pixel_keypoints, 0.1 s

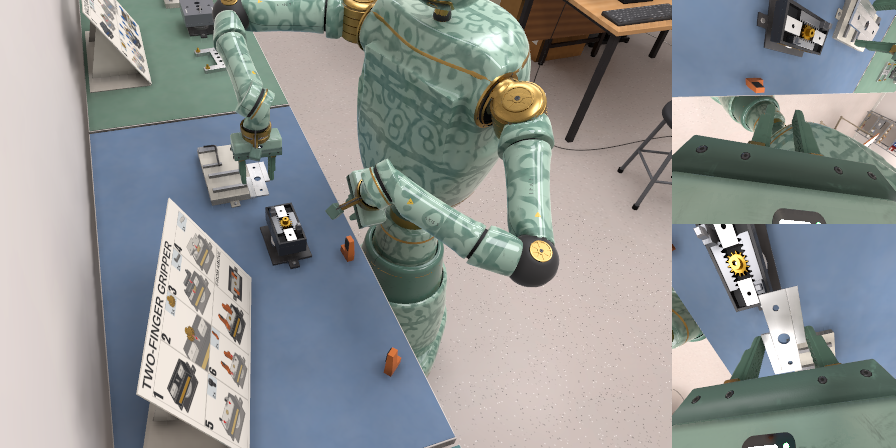R -191 -116 1356, -7 70 71, -95 17 -27, 56. L 38 -34 1214, -24 18 95, -23 -96 13, 25. Base. Camera 1040, 7 -70 -71

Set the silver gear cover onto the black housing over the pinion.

R434384478448441478422448480 L532456500 B500500500
